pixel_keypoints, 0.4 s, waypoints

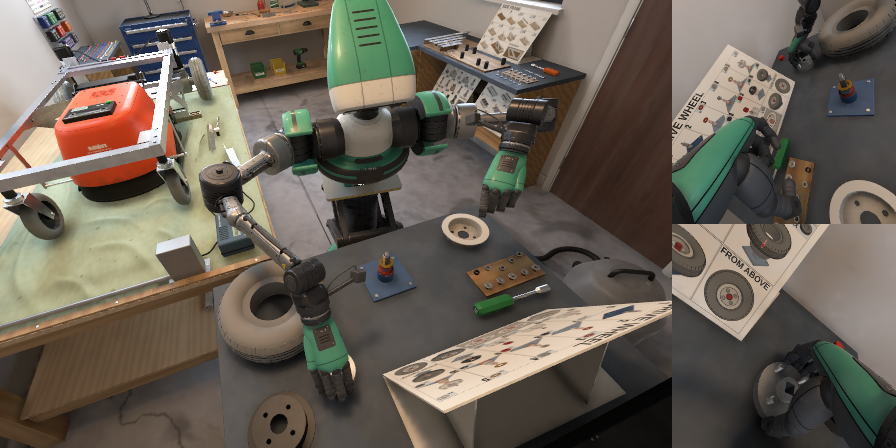R 4 301 654, 7 72 69, 33 63 -70, 74, tips 16 3 125, 21 92 125, 4 93 125, -13 89 122, -27 89 109. L 349 -35 736, 6 73 68, 50 -61 61, 27, tips 16 -18 107, 16 -76 107, 6 -44 74, -10 -40 66, -22 -39 59. Base. Camera 690, -7 -72 -69

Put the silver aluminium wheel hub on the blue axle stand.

R525551524521585513534629529t500531497i499482500m500491500r501496500l500500500 L662411501649467504643486498t500500500i500500500m500500500r500500499l500500499 B500500500
